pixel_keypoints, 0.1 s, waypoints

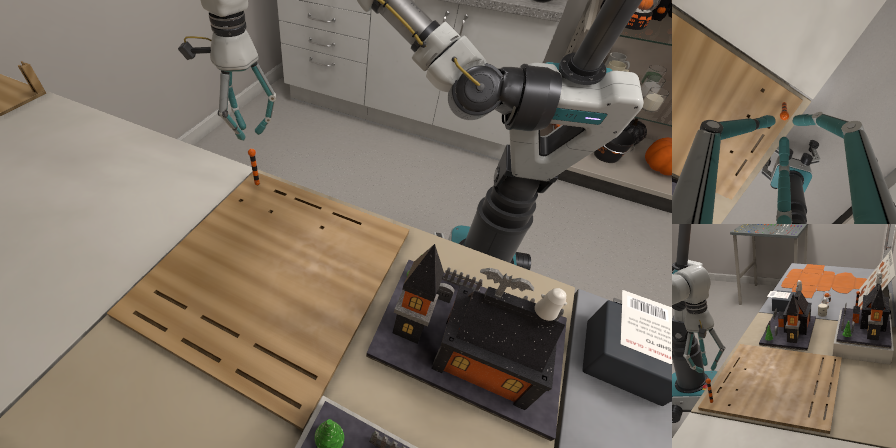R -188 -200 838, -1 68 74, 41 -67 62, 29, tips 0 -21 199, 18 10 199, -18 11 199. Base. Camera 651, 1 -68 -74

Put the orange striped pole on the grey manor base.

R405304535408389532420370531t500500499i500500500m500500500 B500500500
